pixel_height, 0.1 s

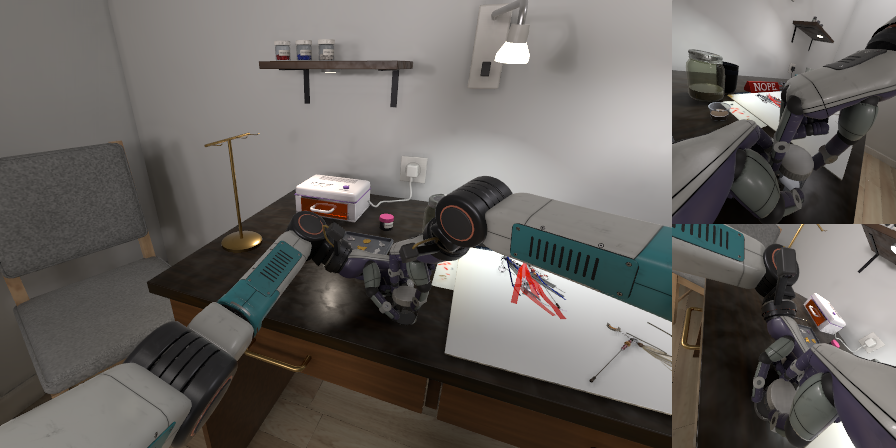R 119 357 485, 1 100 0, -38 1 93, 15, tips 13 24 121, 19 77 124, 7 33 70, -8 28 64, -17 31 57. L 122 388 493, 47 60 -65, -81 0 -58, 16, tips 16 -19 122, 16 -69 123, 7 -33 70, -8 -29 64, -17 -31 57. Camera 409, 0 42 91, 100 0 0

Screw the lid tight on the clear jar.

R405294052500513500485t505535484i501464490m500500500r500500499l501500501 L404306021500500500485t503462485i505538485m500500500r500500498l501500501
